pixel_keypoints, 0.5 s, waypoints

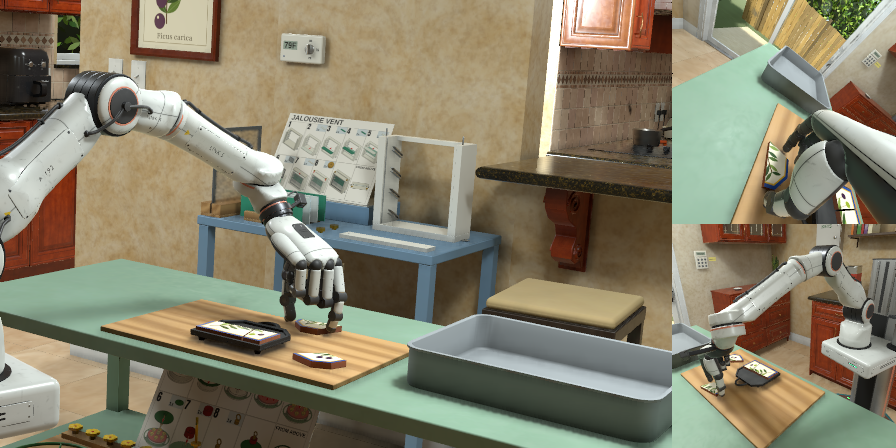R -48 176 2123, -6 99 15, 77 14 -62, 52, tips 21 16 177, 22 117 178, 9 62 105, -14 57 93, -30 55 84. Base. Camera 569, 6 -98 -17

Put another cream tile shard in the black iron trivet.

R477551501460638501488649500t500500500i499500500m501500500r500500501l500500500 B500500500
